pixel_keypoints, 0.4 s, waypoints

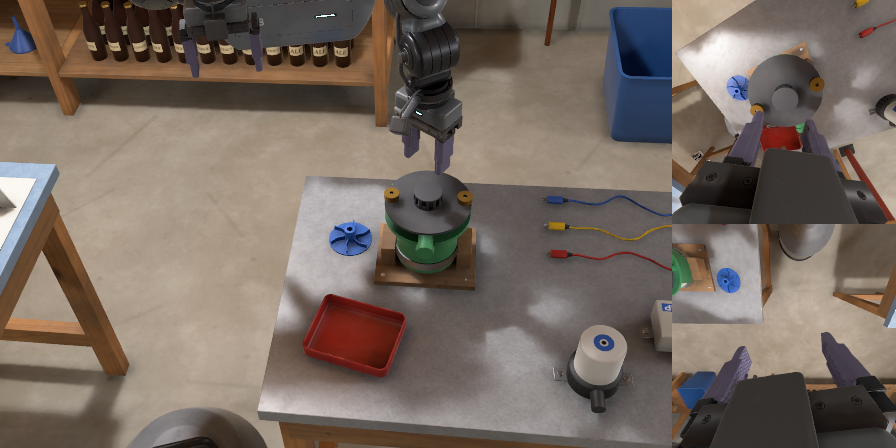R -180 -264 1348, 6 67 74, -100 10 0, 94. L 146 -109 1312, 6 67 74, 73 47 -49, 52. Base. Camera 1973, -6 -67 -74

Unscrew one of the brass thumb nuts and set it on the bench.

L604323507612425506591390508 B500500500
